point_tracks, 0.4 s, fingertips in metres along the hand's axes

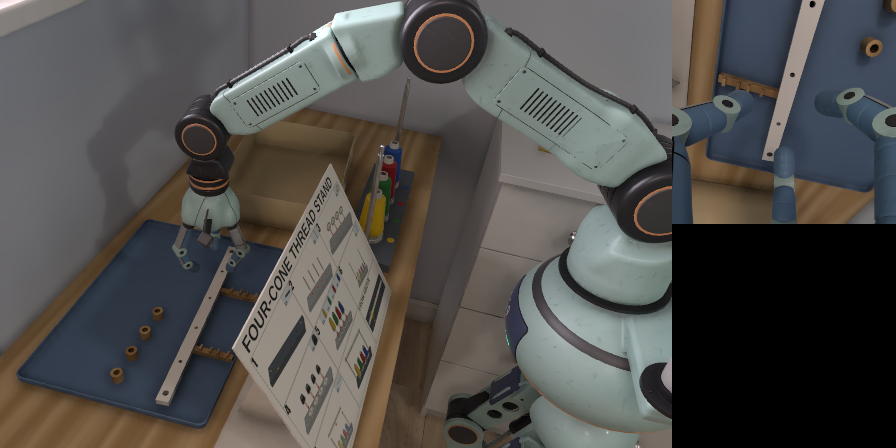R -210 58 925, -10 78 61, -91 -33 27, 52, tips 0 -33 147, 29 17 147, -29 17 147. Base. Camera 751, 10 -78 -61
0: (209.6, 200.3, 0.851)
1: (230.4, 264.0, 0.915)
2: (195.3, 249.7, 0.935)
3 thumb: (0.000, -0.033, 0.147)
4 index: (0.029, 0.017, 0.147)
5 middle: (-0.029, 0.017, 0.147)
base: (0.000, 0.000, 0.000)

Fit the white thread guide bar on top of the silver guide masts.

0: (195.0, 235.9, 0.845)
1: (219.2, 294.1, 0.916)
2: (179.0, 286.0, 0.921)
3 thumb: (0.000, -0.034, 0.147)
